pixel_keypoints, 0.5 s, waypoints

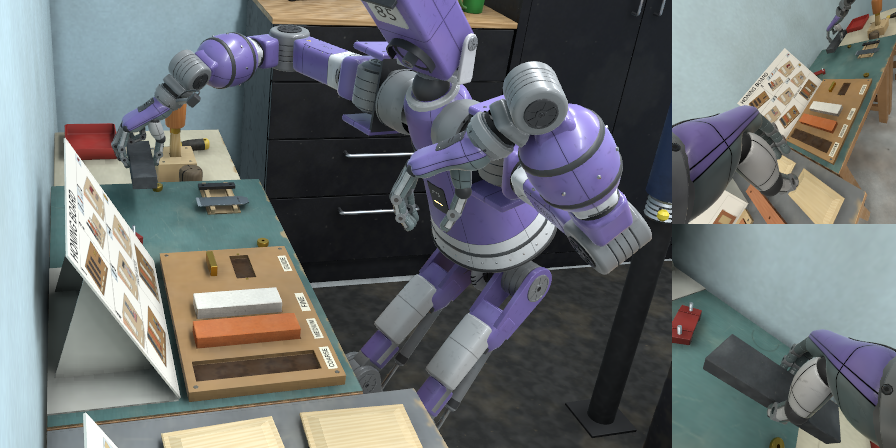R -423 -139 1800, -10 89 45, -95 5 -30, 44, tips 15 17 124, 23 76 126, 6 76 125, -10 42 56. L 127 -7 1129, -9 89 45, 96 20 -20, 30, tips 15 -24 124, 21 -69 126, 4 -69 125, -12 -70 122. Base. Camera 834, 9 -89 -45

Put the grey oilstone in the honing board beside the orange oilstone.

R305323500317402498294402501t502529492i499484496m499486496r500499500 L606368500612496500573484500t500500500i500500500m500500500r500500500 B512500546
